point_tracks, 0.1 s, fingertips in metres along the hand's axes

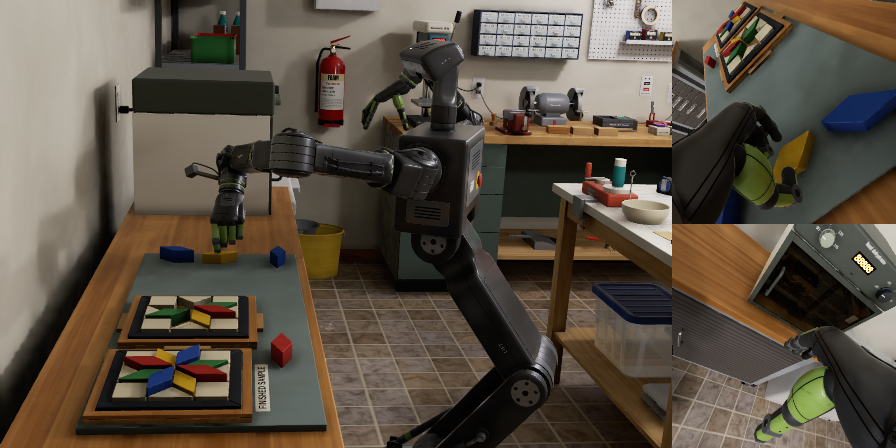R 147 -287 2513, -3 97 25, -100 -4 5, 96, tips 15 -12 123, 21 106 124, 4 106 125, -13 107 122, -28 104 102. L -268 64 1991, -4 97 25, 4 -25 97, 21, tips 17 -22 107, 17 -73 108, 6 -44 74, -10 -40 66, -21 -39 60. Base. Camera 615, 4 -97 -25
0: (386.7, 83.8, 2.483)
1: (404.8, 125.7, 2.510)
2: (365.2, 124.3, 2.516)
3 thumb: (0.015, -0.012, 0.123)
4 index: (0.021, 0.106, 0.124)
5 middle: (0.004, 0.106, 0.125)
6 ring: (-0.013, 0.107, 0.122)
7 little: (-0.028, 0.104, 0.102)
10: (220.1, 200.1, 1.960)
11: (221.1, 247.9, 2.011)
12: (218.1, 252.9, 1.971)
13 thumb: (0.017, -0.022, 0.107)
14 index: (0.017, -0.073, 0.108)
15 middle: (0.006, -0.044, 0.074)
16 ring: (-0.010, -0.040, 0.066)
17 little: (-0.021, -0.039, 0.060)
base: (0.000, 0.000, 0.000)

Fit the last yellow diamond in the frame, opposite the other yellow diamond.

0: (386.8, 83.8, 2.483)
1: (404.7, 125.8, 2.510)
2: (365.2, 124.3, 2.516)
10: (220.2, 205.0, 1.964)
11: (221.2, 252.7, 2.013)
12: (218.2, 257.7, 1.973)
